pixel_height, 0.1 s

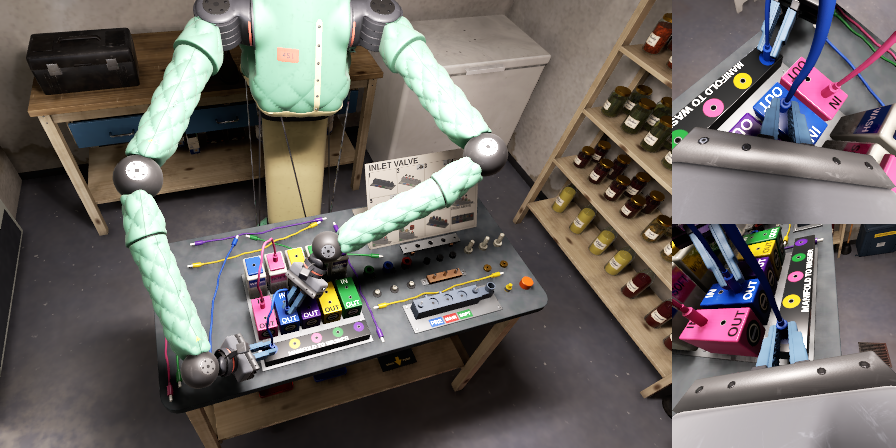R -93 1156 527, 73 47 50, 55 3 -84, 13. L -46 1122 638, -47 70 -53, -74 0 67, 13. Base. Camera 1210, 6 76 65, 100 -8 0

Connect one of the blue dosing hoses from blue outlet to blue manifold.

R269347055500500500487 L289305090500500501487 B500500500
